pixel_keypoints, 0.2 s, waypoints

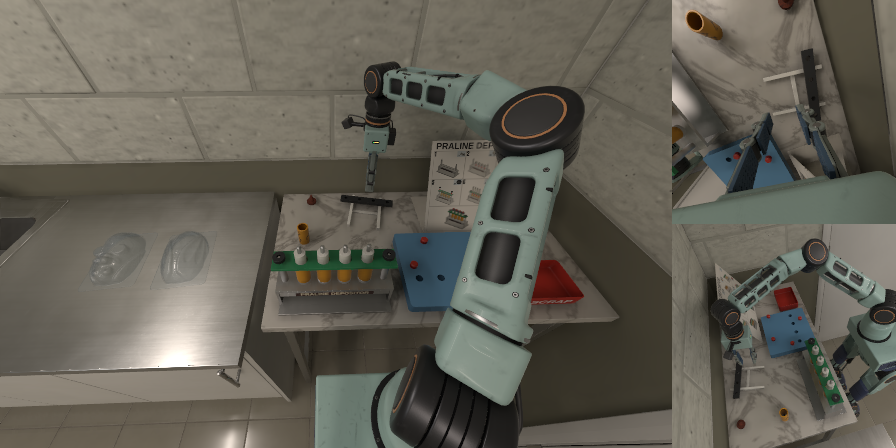R 106 -137 764, 0 68 73, 13 -72 68, 44. Base. Camera 647, 0 -68 -74

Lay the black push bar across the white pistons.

R535385615532440607532423600 B500500500
